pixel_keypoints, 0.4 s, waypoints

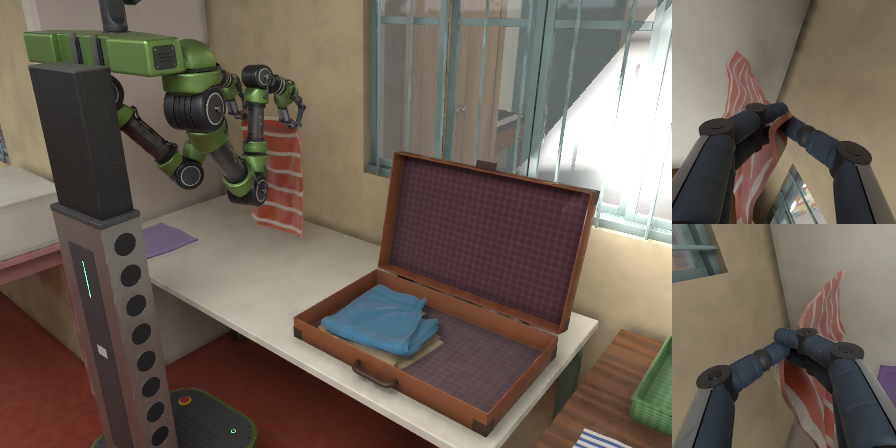R -130 -338 1894, 28 70 66, -67 63 -38, 0, tips 0 -4 141, 12 0 142, -12 8 145. L -335 -395 2041, 28 70 66, 40 -71 58, 0, tips 0 4 141, 12 -5 144, -12 -8 144. Base. Camera 1699, -2 -92 -39

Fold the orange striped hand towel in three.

R448304500463346500458351500t500520487i500487493m500477488 L393294501409334500406339500t500479486i500517491m500520490 B479436473
